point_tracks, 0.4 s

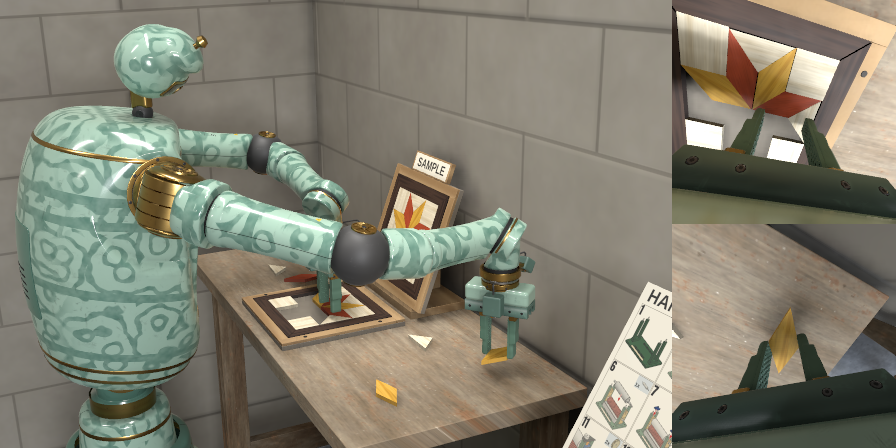R 285 218 1502, 4 95 30, 87 11 -47, 34. L -13 157 1747, 4 96 29, 41 25 -87, 48. Base. Camera 1512, -3 -95 -30
0: (499.1, 283.4, 1.466)
1: (483.3, 344.6, 1.515)
2: (512.9, 350.1, 1.489)
10: (326.4, 244.4, 1.712)
11: (335.7, 305.9, 1.718)
12: (322.0, 294.8, 1.777)
base: (0.000, 0.000, 0.000)

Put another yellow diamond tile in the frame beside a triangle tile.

0: (449.3, 269.0, 1.523)
1: (436.8, 329.9, 1.565)
2: (460.7, 332.2, 1.552)
10: (319.3, 234.1, 1.765)
11: (329.2, 293.6, 1.770)
12: (314.7, 283.6, 1.829)
